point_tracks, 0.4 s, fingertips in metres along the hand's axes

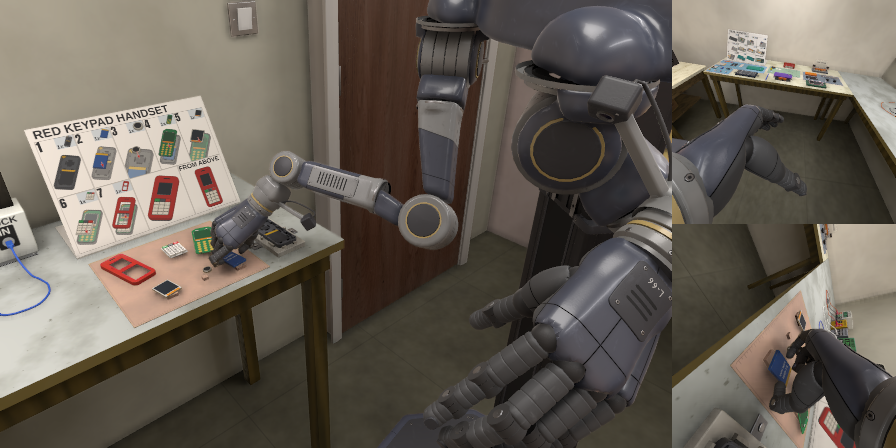R -228 74 1036, -36 61 70, -64 39 -67, 26, tips 16 19 106, 16 75 108, 6 44 74, -10 40 66, -22 39 60. L 96 102 354, -62 50 60, 44 -40 80, 96, tips 15 12 123, 21 -106 124, 4 -106 125, -13 -107 122, -28 -104 102. Base. Camera 1401, -1 -87 -49
0: (241.6, 223.0, 0.952)
1: (237.1, 252.8, 1.051)
2: (220.5, 262.0, 1.021)
3 thumb: (0.016, 0.019, 0.106)
4 index: (0.016, 0.075, 0.108)
5 middle: (0.006, 0.044, 0.074)
6 ring: (-0.010, 0.040, 0.066)
7 little: (-0.022, 0.039, 0.060)
10: (627.3, 294.6, 0.283)
11: (481.8, 318.2, 0.401)
12: (445.8, 419.8, 0.308)
13 thumb: (0.015, 0.012, 0.123)
14 index: (0.021, -0.106, 0.124)
15 middle: (0.004, -0.106, 0.125)
16 ring: (-0.013, -0.107, 0.122)
17 little: (-0.028, -0.104, 0.102)
base: (0.000, 0.000, 0.000)

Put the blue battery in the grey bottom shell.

0: (241.9, 222.6, 0.953)
1: (236.2, 253.1, 1.050)
2: (222.0, 260.9, 1.024)
3 thumb: (0.016, 0.023, 0.106)
4 index: (0.016, 0.070, 0.108)
